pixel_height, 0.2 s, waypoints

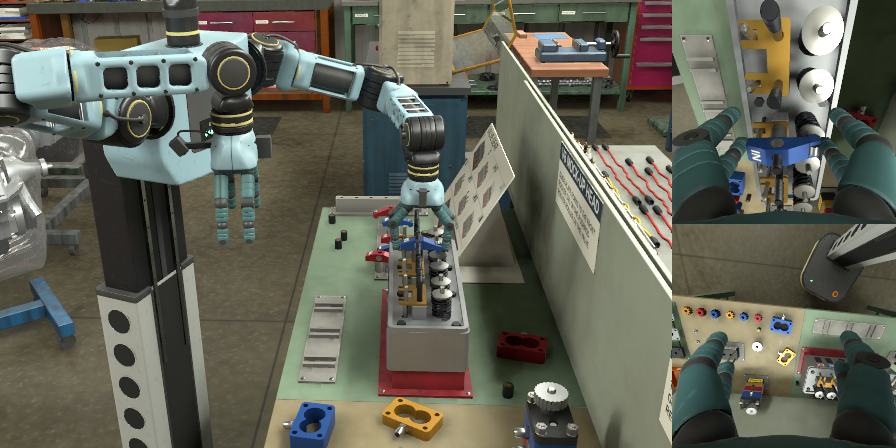R -153 432 1036, 0 100 0, -3 0 100, 112, tips 19 -66 131, 19 66 131, -19 66 131, -19 -66 131. L 154 632 1369, -1 100 0, 100 1 -9, 90, tips 19 54 131, 19 -53 131, -19 -48 131, -19 47 132. Base. Camera 831, -1 40 92, 100 2 0

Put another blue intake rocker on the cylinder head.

R239216399500500500500t500500500i500500500m500500500r500500500 L420229222500500500499t500500500i500499500m500496500r500504500 B500500500
